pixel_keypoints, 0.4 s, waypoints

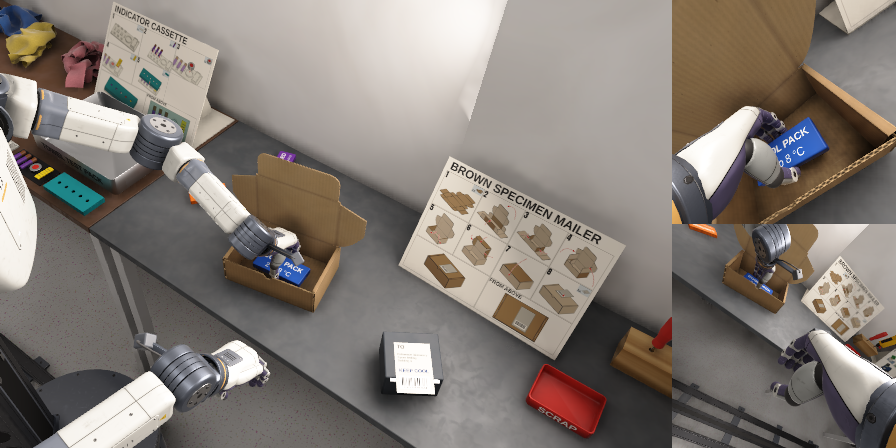R -182 280 1026, -7 68 73, 56 -58 59, 30, tips 15 24 124, 21 69 125, 4 70 125, -12 70 121, -28 72 110. L -125 101 1401, -7 68 73, -47 62 -62, 53, tips 15 -11 124, 21 -79 125, 4 -80 125, -13 -80 122, -27 -75 109. Base. Camera 1134, 6 -68 -73

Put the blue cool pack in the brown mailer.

R392683500386754498406718501t500500500i500500500l500500500 L447517508441578511453554504t500484498i500510499m500506499r500503500l500500500 B500500500
